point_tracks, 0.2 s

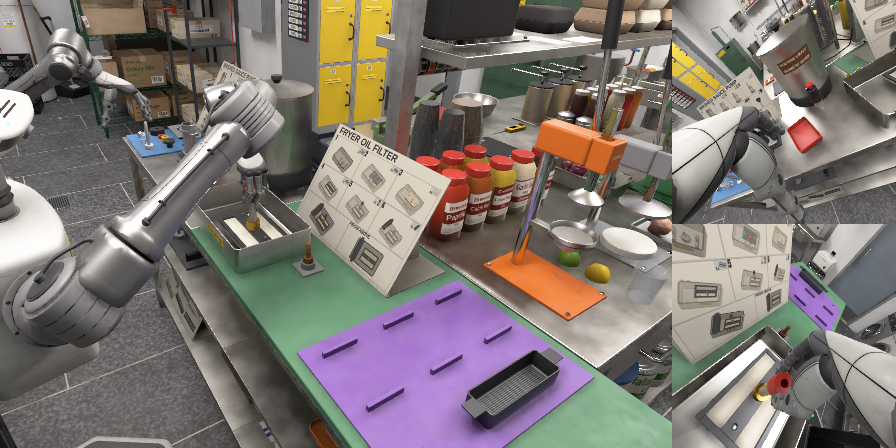R -215 -79 1162, -16 78 61, 69 53 -50, 23, tips 15 30 134, 25 69 135, 6 68 135, -11 64 131. L -601 -297 1320, -4 86 51, -72 33 -61, 104, tips 9 10 133, 25 -112 135, 7 -113 135, -11 -113 131. Base. Camera 676, 4 -86 -51
0: (252.5, 150.4, 1.089)
1: (245.2, 187.6, 1.172)
2: (255.2, 195.9, 1.151)
3: (0.015, 0.030, 0.134)
4: (0.025, 0.069, 0.135)
5: (0.006, 0.068, 0.135)
6: (-0.011, 0.064, 0.131)
10: (118.1, 77.3, 1.259)
11: (104.2, 124.0, 1.282)
12: (147.1, 116.0, 1.358)
13: (0.009, 0.010, 0.133)
14: (0.025, -0.112, 0.135)
15: (0.007, -0.113, 0.135)
16: (-0.011, -0.113, 0.131)
base: (0.000, 0.000, 0.000)

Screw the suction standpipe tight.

0: (249.2, 151.0, 1.084)
1: (250.4, 188.6, 1.172)
2: (251.6, 195.1, 1.151)
3: (0.017, 0.058, 0.124)
4: (0.023, 0.053, 0.130)
5: (0.006, 0.060, 0.132)
10: (118.2, 77.4, 1.259)
11: (104.3, 124.1, 1.282)
12: (147.2, 116.0, 1.358)
